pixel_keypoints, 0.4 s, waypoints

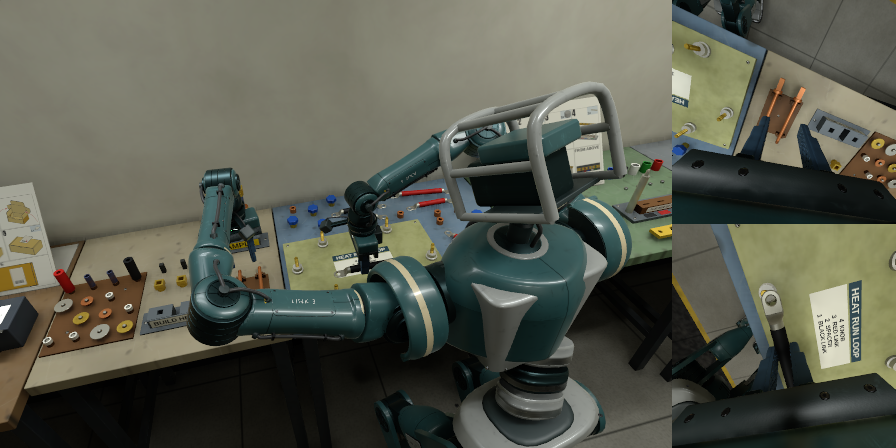R 70 105 1017, 7 78 63, -19 -61 77, 18. L -220 82 946, 6 78 62, -92 28 -27, 40. Base. Camera 822, -6 -78 -62

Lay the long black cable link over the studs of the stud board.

R522516506524576509522564502 L395490500394556500418545500 B500500500
